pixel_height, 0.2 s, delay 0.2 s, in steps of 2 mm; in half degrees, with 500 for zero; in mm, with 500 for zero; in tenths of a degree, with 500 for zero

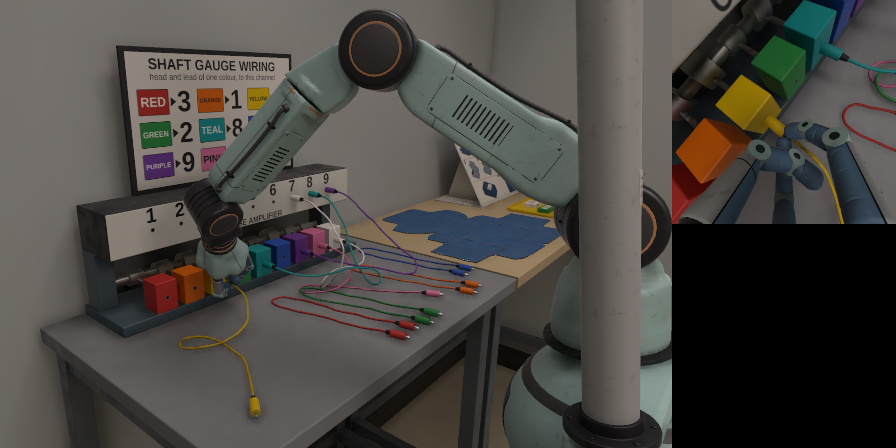R -214 389 958, -8 76 65, 78 45 -43, 16, tips 0 28 101, 8 5 142, -9 5 143. Base. Camera 1295, 0 27 96, 100 -1 0

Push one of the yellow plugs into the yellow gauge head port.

R227281452500500500484t500499499i486494491m513494492 B500500500
